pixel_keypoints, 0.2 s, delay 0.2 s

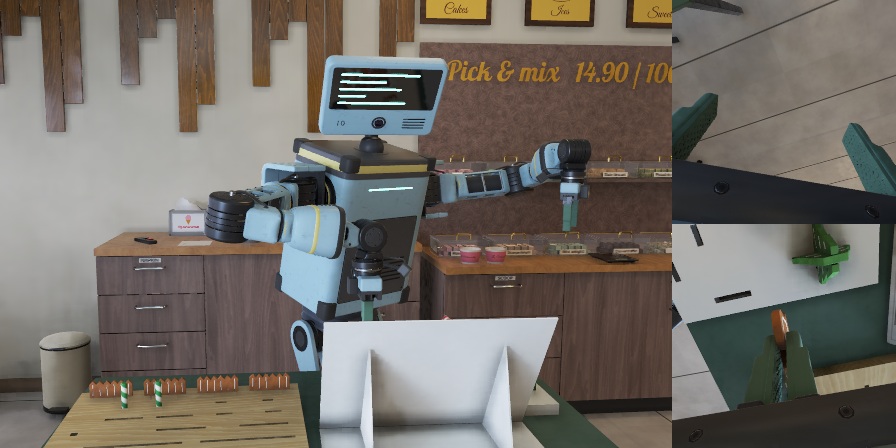R 70 231 1427, -1 99 12, 11 12 -99, 7. L 667 2 1795, -1 99 12, 48 -10 87, 110. Base. Camera 1367, 0 -99 -12

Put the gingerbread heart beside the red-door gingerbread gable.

R558572546557643547560649543 L734436500735496500728502500 B500500500
